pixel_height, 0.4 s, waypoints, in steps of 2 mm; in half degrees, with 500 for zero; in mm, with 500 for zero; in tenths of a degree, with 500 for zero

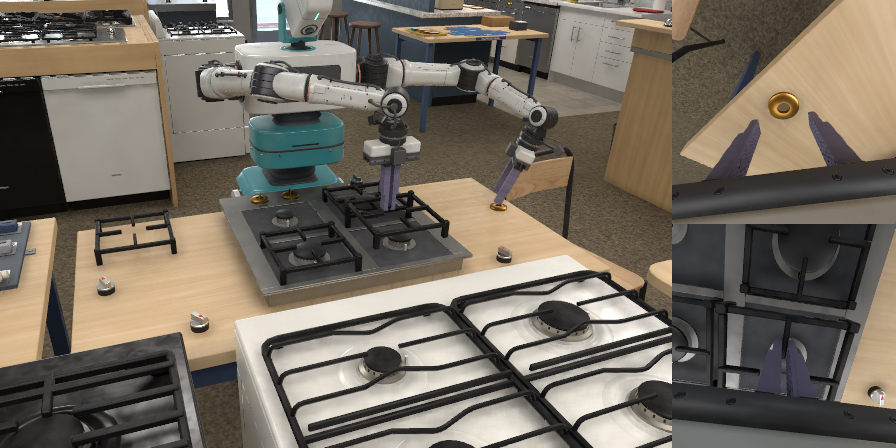R 139 593 1303, -1 100 2, 94 0 35, 8. L 501 684 1588, -33 94 8, -22 0 -97, 73. Base. Camera 1529, 1 45 89, 100 -2 0

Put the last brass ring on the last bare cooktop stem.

R392214452498500499492 L498193423 B500500500
